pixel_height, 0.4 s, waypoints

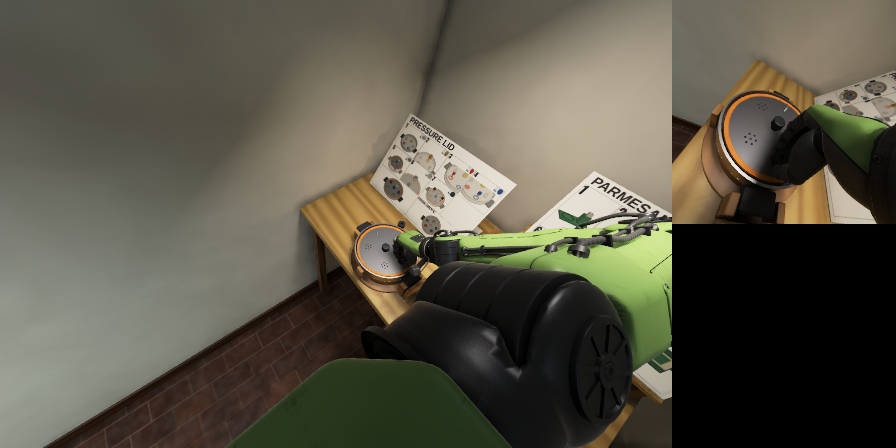R 203 703 375, 0 100 -1, -37 1 93, 19, tips 14 28 124, 24 62 125, 6 61 125, -10 40 60. Base. Head -37 54. Camera 784, 0 81 58, 100 0 0

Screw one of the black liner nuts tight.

R402257082502592500484t503517496i498494498m499494498r500501497 B500500500
